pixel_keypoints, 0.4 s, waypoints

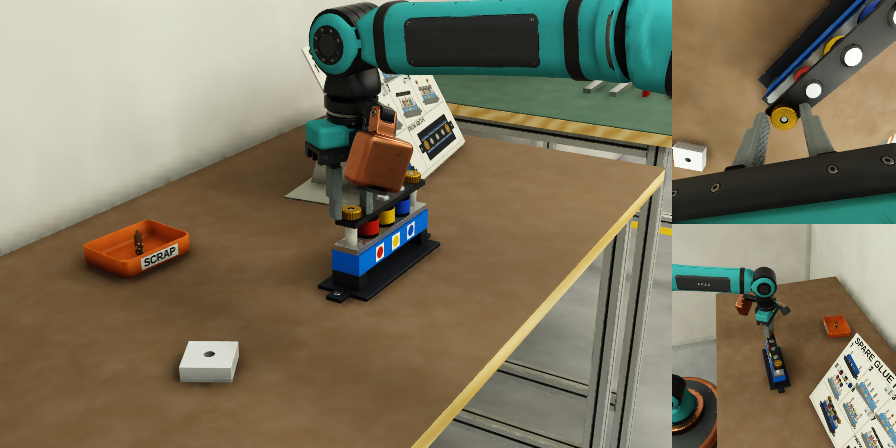R 20 -23 1222, 0 92 39, 90 -17 41, 35. Camera 573, -1 -92 -39

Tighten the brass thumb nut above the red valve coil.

R513344500508476505520470496
